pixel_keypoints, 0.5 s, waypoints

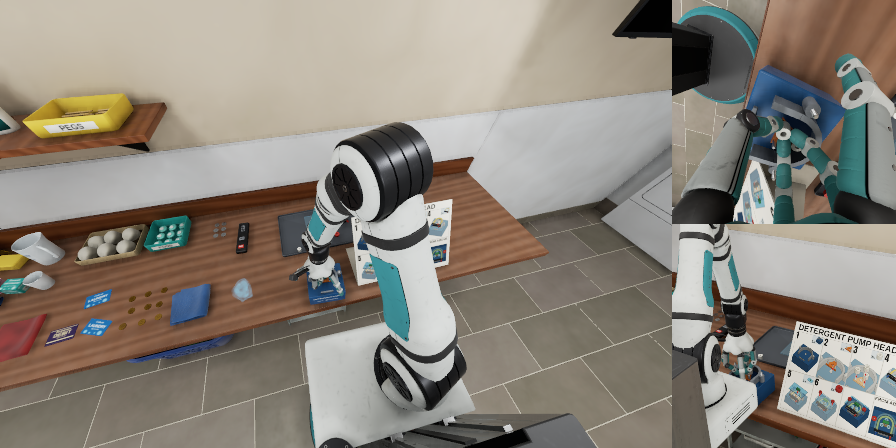R -57 206 847, 0 65 76, 33 -72 61, 14, tips 0 -15 145, 89 -29 145, 8 12 146, -9 12 146, -90 -29 145. Base. Camera 881, 0 -65 -76

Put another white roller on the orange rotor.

R482557506483585510485578501t500506496i500500500m497495496r503495497l500500500 B500500500
